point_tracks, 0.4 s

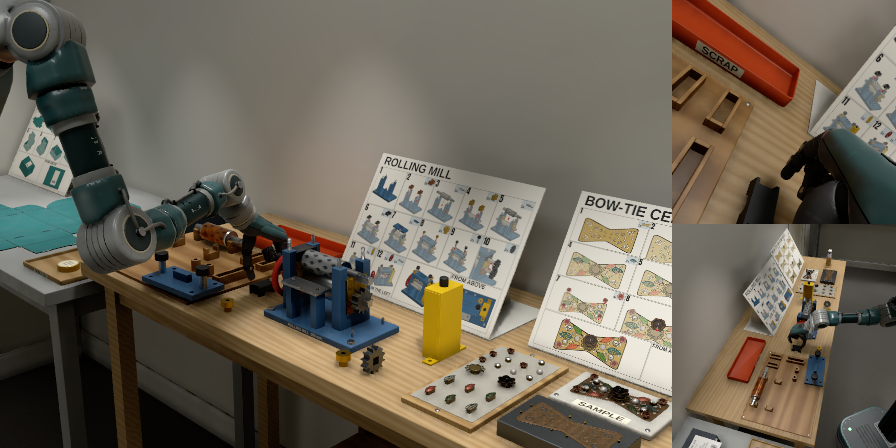R -149 98 1744, 0 95 30, 80 -18 58, 32, tips 15 14 124, 15 79 125, 6 44 74, -10 40 66, -21 39 59. Base. Camera 648, 0 -96 -29
0: (262.9, 214.8, 1.708)
1: (253.5, 272.1, 1.729)
2: (274.7, 266.9, 1.759)
3: (0.015, 0.014, 0.124)
4: (0.015, 0.079, 0.125)
5: (0.006, 0.044, 0.074)
6: (-0.010, 0.040, 0.066)
7: (-0.021, 0.039, 0.059)
base: (0.000, 0.000, 0.000)

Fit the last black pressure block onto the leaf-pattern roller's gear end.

0: (261.7, 215.0, 1.710)
1: (251.4, 268.8, 1.751)
2: (275.4, 270.5, 1.741)
